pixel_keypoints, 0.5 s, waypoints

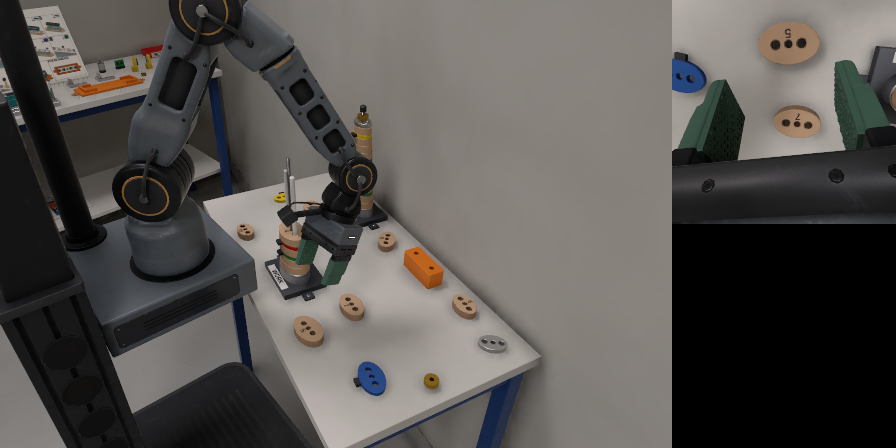R -32 80 897, -32 90 28, -65 -43 62, 66. Base. Camera 723, 0 -83 -56

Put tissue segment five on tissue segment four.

R484507496502604522457591484 B500500500
